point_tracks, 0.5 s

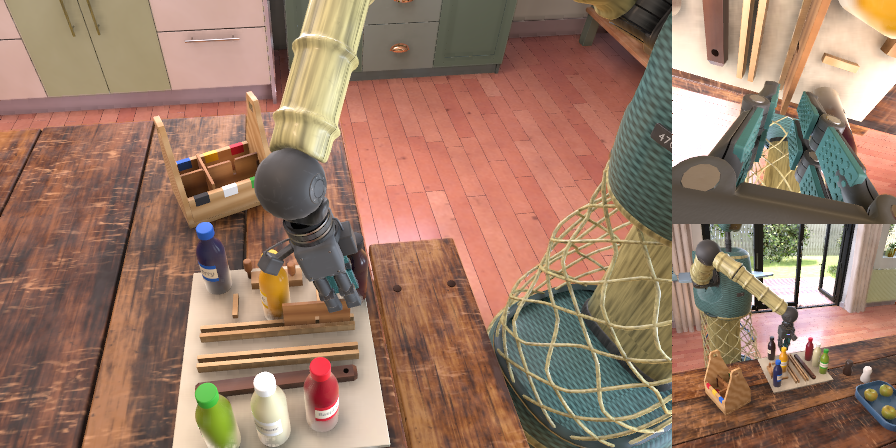R 8 103 793, 27 66 70, -10 -71 70, 21. Camera 741, 0 -70 -71
0: (316.6, 240.7, 0.708)
1: (341.5, 301.3, 0.779)
2: (338.6, 279.8, 0.807)

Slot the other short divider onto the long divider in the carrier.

0: (316.5, 250.8, 0.724)
1: (340.8, 309.3, 0.794)
2: (338.1, 288.0, 0.823)
